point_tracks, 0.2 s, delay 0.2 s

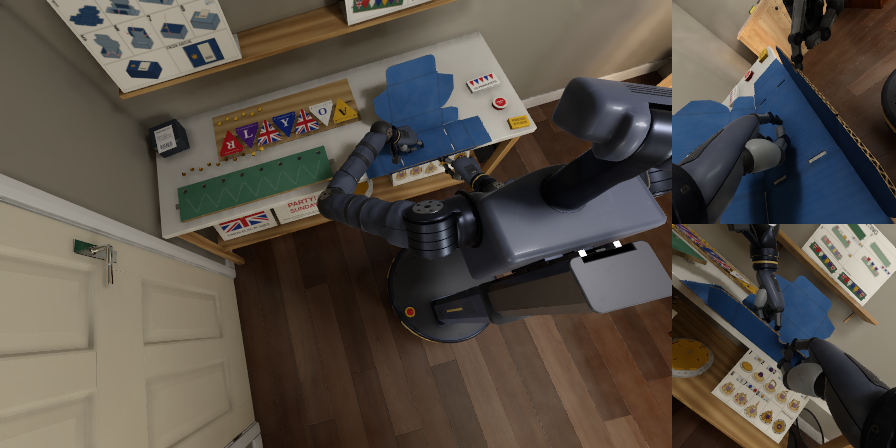R 420 -191 1106, -7 -5 100, -42 -90 -8, 0, tips 33 78 94, 28 102 124, 6 40 64, -10 38 59, -22 38 55. L 269 -290 1179, 9 19 98, -94 33 2, 0, tips 33 -78 95, 26 -115 119, 6 -40 64, -10 -37 58, -22 -38 54. Base. Camera 1806, -10 -31 -94
0: (465.4, 166.7, 0.987)
1: (450.0, 173.5, 1.107)
2: (447.9, 168.5, 1.105)
3: (0.033, 0.078, 0.094)
4: (0.028, 0.102, 0.124)
5: (0.006, 0.040, 0.064)
6: (-0.010, 0.038, 0.059)
7: (-0.022, 0.038, 0.055)
10: (408.2, 134.7, 1.062)
11: (401.2, 150.1, 1.179)
12: (406.1, 148.4, 1.179)
13: (0.033, -0.078, 0.095)
14: (0.026, -0.115, 0.119)
15: (0.006, -0.040, 0.064)
16: (-0.010, -0.037, 0.058)
17: (-0.022, -0.038, 0.054)
base: (0.000, 0.000, 0.000)

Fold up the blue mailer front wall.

0: (456.3, 143.6, 1.003)
1: (446.0, 160.3, 1.119)
2: (443.2, 155.8, 1.123)
4: (0.029, 0.115, 0.119)
6: (-0.010, 0.038, 0.058)
7: (-0.021, 0.038, 0.055)
10: (408.5, 136.0, 1.067)
11: (400.8, 151.5, 1.185)
12: (405.6, 149.9, 1.185)
13: (0.033, -0.078, 0.094)
14: (0.031, -0.104, 0.123)
